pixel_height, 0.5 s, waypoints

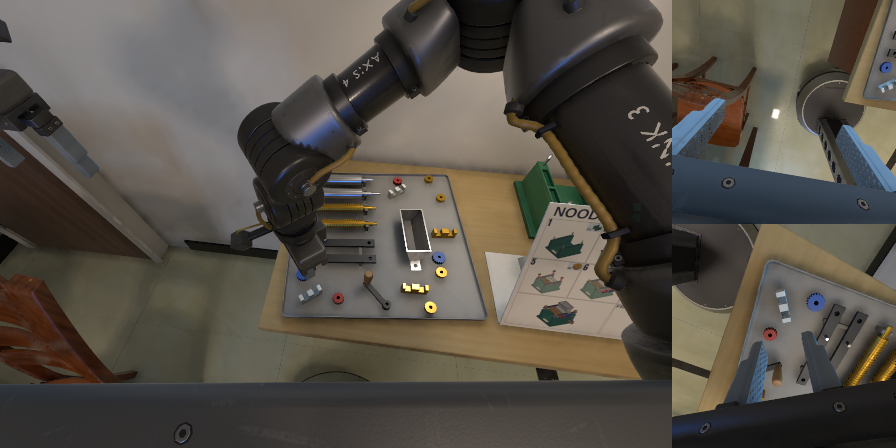R -61 493 244, 0 100 0, -52 0 85, 35. L -402 278 296, 0 100 0, 99 0 -17, 110. Base. Head 0 56. Camera 673, 0 82 57, 100 0 0

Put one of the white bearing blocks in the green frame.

R308286064 L047160396 B500500500
